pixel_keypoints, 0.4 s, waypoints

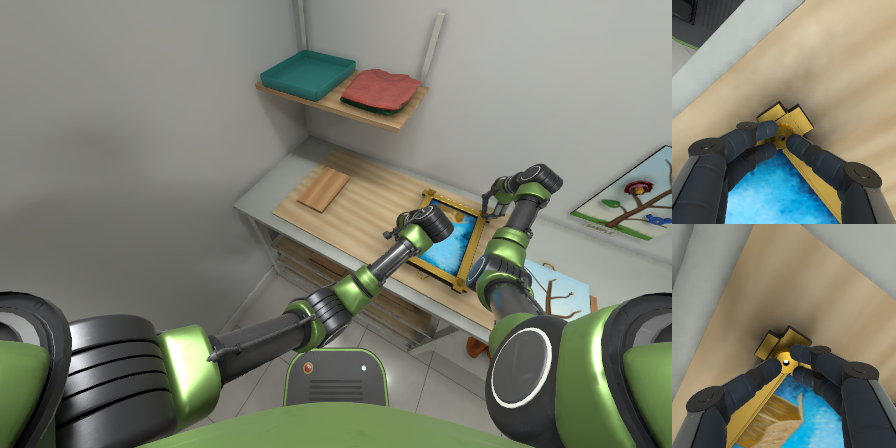R 579 -46 862, 1 60 80, 10 80 -60, 8, tips 0 -11 142, 12 14 146, -12 15 145. L 221 80 774, 1 60 80, -28 -76 58, 8, tips 0 11 142, 12 -14 146, -12 -14 146. Base. Head 0 55. Camera 1538, 0 -57 -82

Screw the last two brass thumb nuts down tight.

R665448506643473516651490495t500480503i500512501m500512501 L571504509561531504563538511t500487494i500513495m500513495 B500500500 E500500
